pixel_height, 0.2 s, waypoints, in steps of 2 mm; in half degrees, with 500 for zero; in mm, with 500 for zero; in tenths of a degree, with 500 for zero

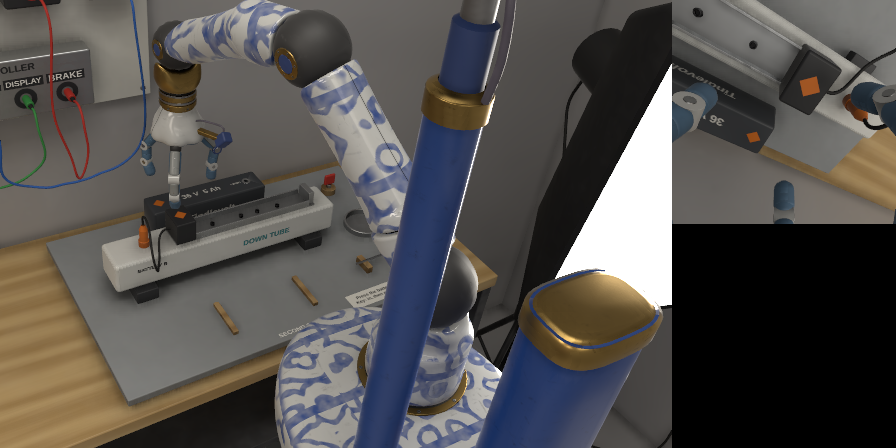R -186 775 1089, 0 100 -1, -84 0 -55, 104, tips 0 -60 147, 52 30 147, -52 30 147. Base. Camera 1797, 7 61 79, 99 -11 0

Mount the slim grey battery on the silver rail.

R183175512500528500501t500500500i500500500m501500500 B500500500
